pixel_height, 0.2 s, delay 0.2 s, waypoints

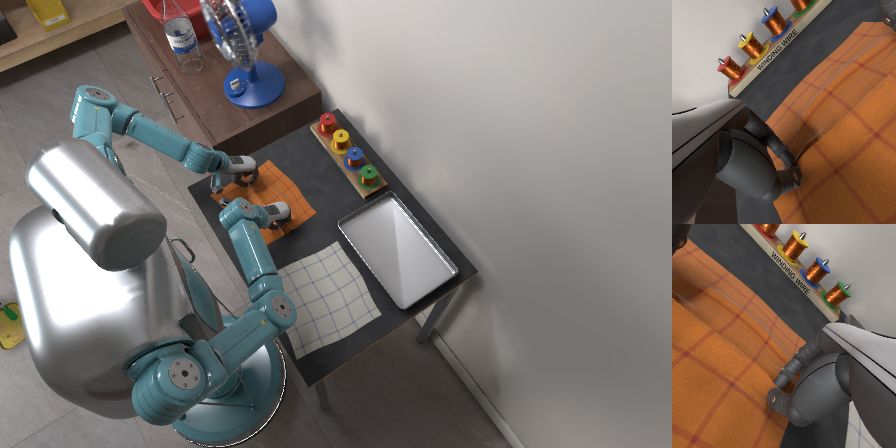R -186 1238 637, -1 100 0, 82 1 57, 0, tips 16 38 121, 17 53 121, 7 43 68. L -287 1237 785, 0 100 -1, -83 0 -56, 0, tips 16 -36 121, 17 -53 121, 7 -43 67. Base. Camera 1250, -1 89 46, 100 2 0

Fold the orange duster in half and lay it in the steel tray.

R278224012501500498508t499488503i499501504m500500507 L248181013500500500500t501488498i502511498m500499496 B500500500
